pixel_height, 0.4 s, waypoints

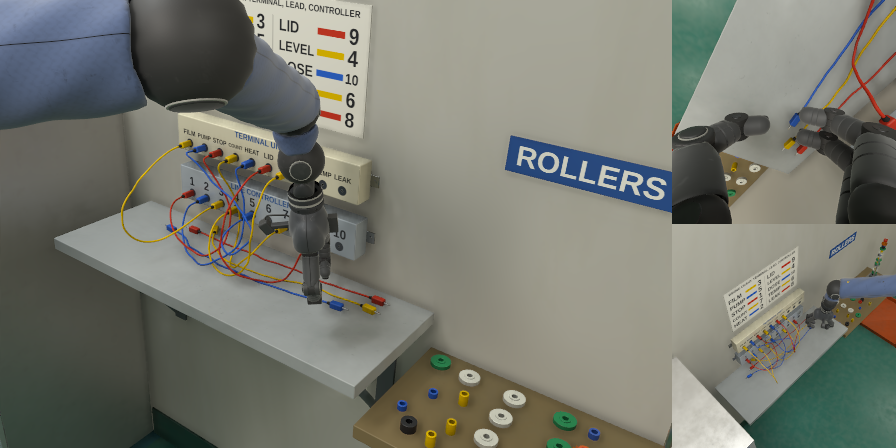R -6 626 1038, 12 98 15, 1 -15 99, 33, tips 0 -28 158, 15 27 160, -15 27 160. Base. Camera 697, 2 43 90, 100 -5 0

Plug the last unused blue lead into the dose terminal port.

R330294027503508500501t500500501i500500500m500499500 B500500500
